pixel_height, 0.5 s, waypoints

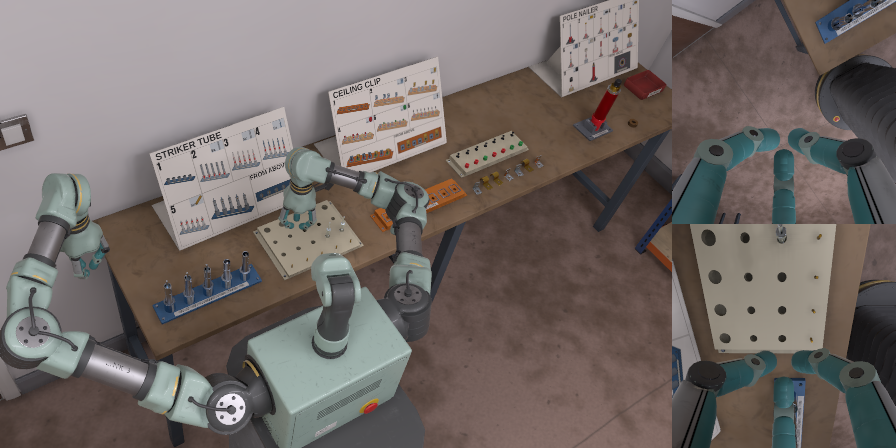R 67 1532 1220, 0 100 1, 3 1 -100, 16, tips 0 -16 147, 14 8 147, -14 8 146. L -389 1298 872, 0 100 0, 85 0 52, 9, tips 0 13 147, 11 -6 146, -11 -6 147. Base. Camera 1687, 9 78 62, 99 -11 0

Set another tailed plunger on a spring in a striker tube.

R330213120500499499499t500501500i499499500m501499500 L086265389500500500501t500500500i500500500m500500500 B500500500
